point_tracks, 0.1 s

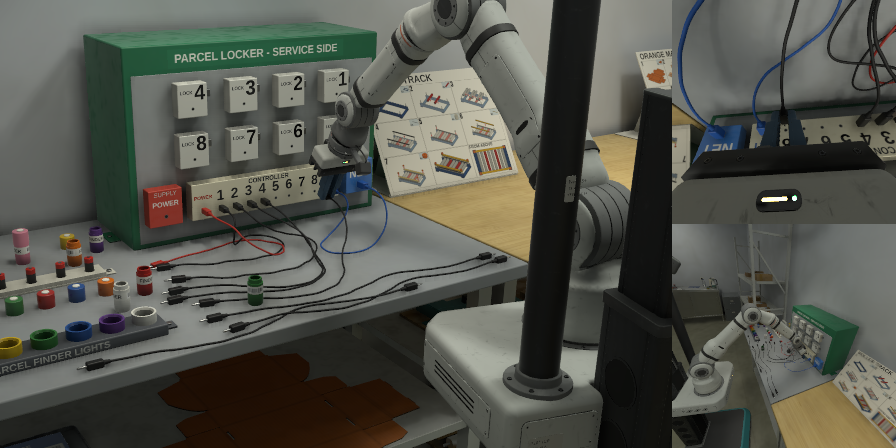R -20 -67 1835, -27 70 66, -84 16 -52, 11. Base. Camera 618, 2 -95 -33
0: (341.5, 148.2, 1.756)
1: (331.9, 190.2, 1.843)
2: (319.6, 192.3, 1.827)
base: (0.000, 0.000, 0.000)

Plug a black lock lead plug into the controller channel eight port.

0: (339.4, 147.7, 1.765)
1: (327.6, 190.0, 1.848)
2: (319.7, 191.3, 1.838)
